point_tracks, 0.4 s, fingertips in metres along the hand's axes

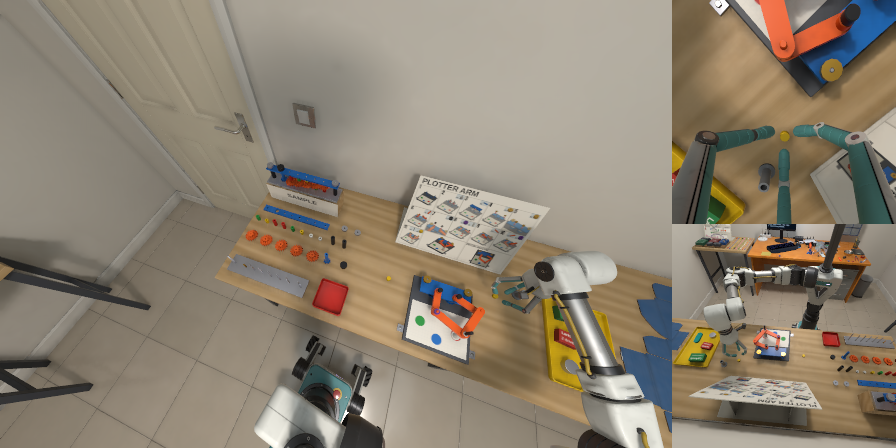R 581 248 779, -1 50 87, 4 -87 50, 29, tips 0 -21 199, 18 10 199, -18 11 199. Base. Camera 1678, -1 -50 -87
0: (528.3, 285.6, 0.675)
1: (504.5, 301.7, 0.767)
2: (499.8, 287.2, 0.791)
3 thumb: (0.000, -0.021, 0.199)
4 index: (0.018, 0.010, 0.199)
5 middle: (-0.018, 0.011, 0.199)
base: (0.000, 0.000, 0.000)

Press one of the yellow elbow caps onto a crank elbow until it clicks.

0: (525.1, 283.9, 0.704)
1: (503.5, 299.7, 0.796)
2: (498.2, 285.7, 0.820)
4 index: (0.019, 0.010, 0.199)
